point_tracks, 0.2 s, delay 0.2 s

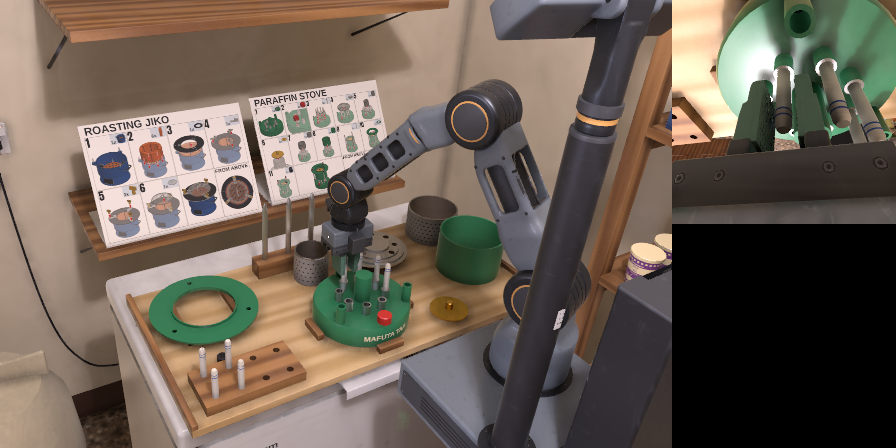R 19 86 1395, -5 85 52, 86 -22 46, 20. Base. Camera 925, 5 -86 -52
0: (347.5, 215.1, 1.333)
1: (335.8, 266.0, 1.386)
2: (351.9, 261.2, 1.404)
base: (0.000, 0.000, 0.000)

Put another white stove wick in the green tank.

0: (347.3, 197.0, 1.306)
1: (335.4, 249.5, 1.359)
2: (351.6, 244.9, 1.377)
